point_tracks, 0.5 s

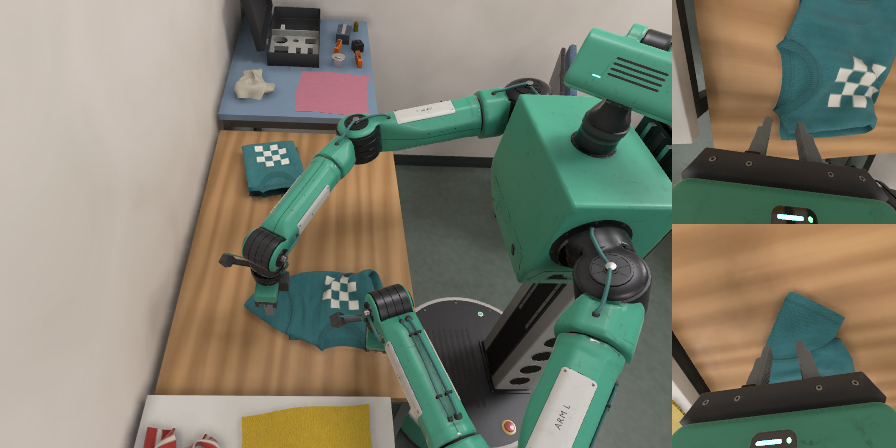R -154 186 1063, -5 65 76, 2 -76 65, 35. L 79 252 1015, -9 48 87, 8 -87 48, 35. Base. Camera 999, 5 -65 -76
0: (267.0, 273.2, 0.971)
1: (268.8, 311.9, 1.045)
2: (271.4, 291.6, 1.081)
10: (379.3, 319.0, 0.910)
11: (370.3, 322.6, 1.028)
12: (369.4, 346.7, 1.002)
base: (0.000, 0.000, 0.000)

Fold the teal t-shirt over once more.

0: (262.8, 276.9, 0.973)
1: (265.2, 315.6, 1.046)
2: (267.2, 295.3, 1.082)
10: (378.3, 321.0, 0.914)
11: (368.1, 323.7, 1.032)
12: (368.8, 347.9, 1.006)
